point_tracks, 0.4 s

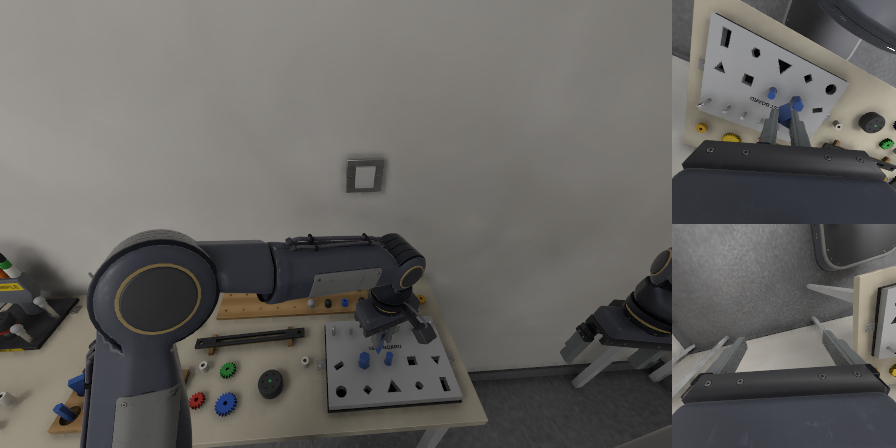R 496 248 510, 0 80 60, -99 -6 8, 110. L 94 236 566, 0 80 61, -92 24 -32, 16. Base. Camera 658, 0 -80 -60
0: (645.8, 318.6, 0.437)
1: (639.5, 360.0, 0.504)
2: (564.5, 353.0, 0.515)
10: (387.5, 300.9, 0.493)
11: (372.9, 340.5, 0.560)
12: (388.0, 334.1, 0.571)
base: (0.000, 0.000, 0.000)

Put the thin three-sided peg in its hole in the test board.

0: (645.7, 318.5, 0.437)
1: (639.4, 360.0, 0.505)
2: (564.4, 353.0, 0.515)
10: (445.4, 299.4, 0.504)
11: (427.9, 337.4, 0.572)
12: (434.6, 332.8, 0.581)
